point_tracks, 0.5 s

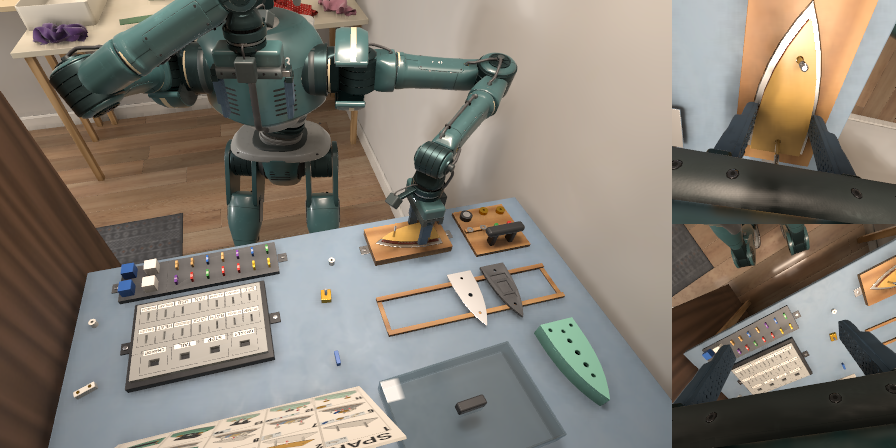R -146 -214 735, 0 67 74, 100 2 -2, 110. L 194 14 930, 0 67 74, -23 -72 65, 55. Base. Camera 743, 0 -67 -74
0: (246.5, 44.6, 0.646)
1: (222.9, 108.5, 0.737)
2: (291.9, 109.5, 0.734)
10: (425.1, 191.7, 0.841)
11: (411.1, 217.5, 0.955)
12: (422.6, 240.6, 0.906)
base: (0.000, 0.000, 0.000)

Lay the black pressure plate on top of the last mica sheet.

10: (424.8, 193.8, 0.846)
11: (409.7, 217.1, 0.964)
12: (423.5, 244.8, 0.905)
